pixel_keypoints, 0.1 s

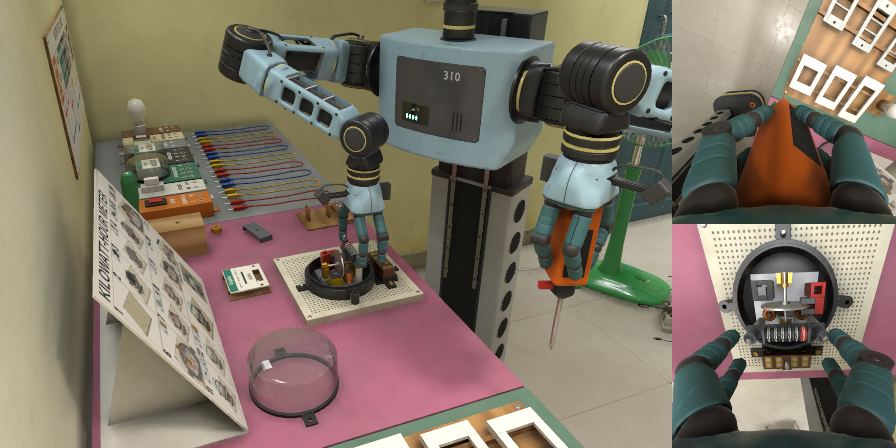R 49 41 1089, 0 90 45, -33 -42 85, 91, tips 18 -54 131, 19 54 131, -19 53 131, -19 -53 131. L 284 42 697, 1 90 45, -72 32 -62, 19, tips 19 17 130, 19 -18 130, -19 -17 130, -19 17 130. Base. Camera 612, -1 -89 -45

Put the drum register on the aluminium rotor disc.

R517417485t500500500i500500500m500501500r500499500 L747411500724554506734544493t499473486i502543468m502542469r502457468 B500500500
